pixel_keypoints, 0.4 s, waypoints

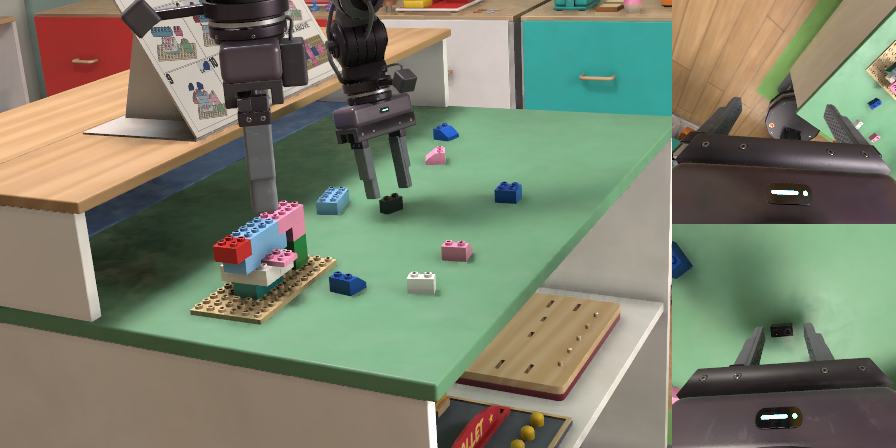R 74 -56 1589, 21 96 17, -75 27 -60, 52. L -62 -42 957, 8 94 33, -8 -33 94, 110. Base. Camera 519, -8 -94 -33

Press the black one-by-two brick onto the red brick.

R538339505572451505537471505 L413218500426395500428461500 B500500500
